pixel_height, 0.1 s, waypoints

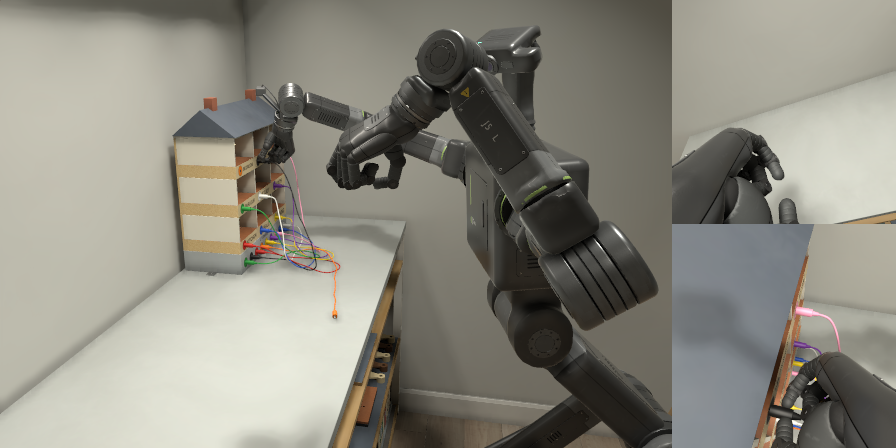R -217 321 1624, -58 80 -14, 27 35 90, 2, tips 15 35 105, 18 60 109, 7 45 63, -10 44 55, -23 42 50. L 41 201 805, 0 96 29, 100 0 -2, 10, tips 17 -29 106, 18 -65 108, 6 -43 74, -10 -40 66, -21 -39 59. Base. Camera 602, 0 30 95, 100 1 0

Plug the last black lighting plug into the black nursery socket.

R273155305500500500509t501494501i499506499m500499505r500498504l501498504 L365190401500500501499t498500500i500500500m500500500r500500499l501500498 B500500500
